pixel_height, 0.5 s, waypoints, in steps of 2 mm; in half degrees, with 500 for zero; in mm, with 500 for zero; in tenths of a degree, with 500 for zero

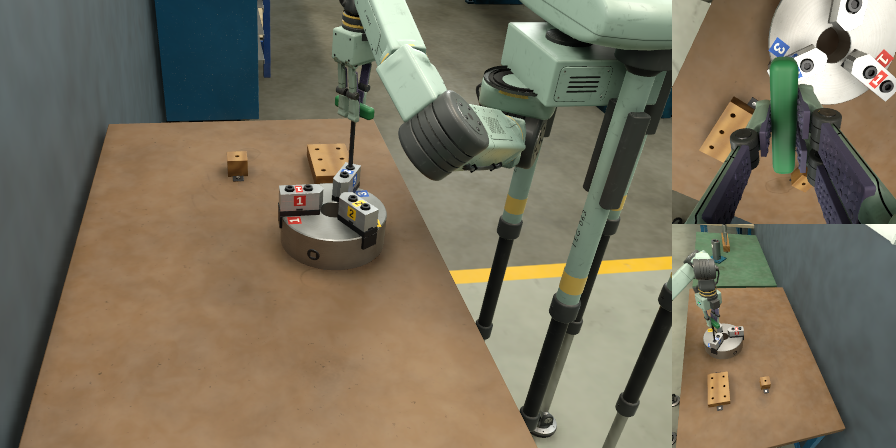R 59 482 1110, 0 100 0, -71 0 -71, 17. Base. Camera 1544, 3 55 83, 100 -5 0

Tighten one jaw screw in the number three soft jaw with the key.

R354102535501435500483 B500500500
